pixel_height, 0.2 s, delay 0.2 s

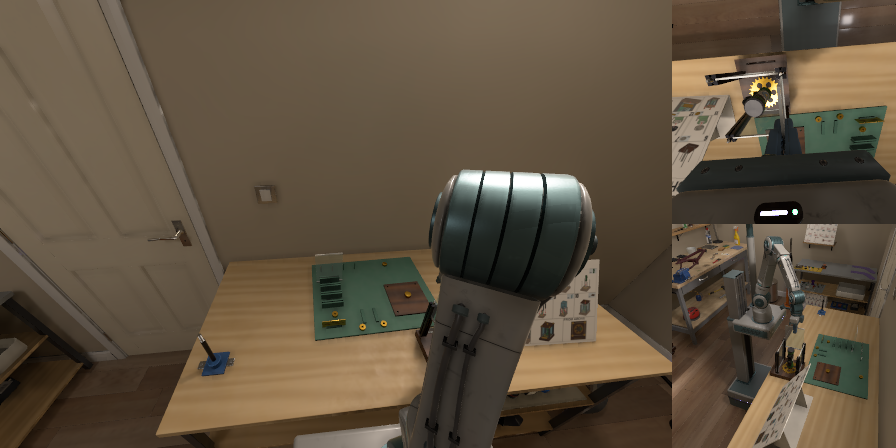R 321 527 394, 0 100 0, -99 0 -11, 2. Base. Camera 811, 0 55 83, 100 0 0

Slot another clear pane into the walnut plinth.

R443321199500500500498 B500500500
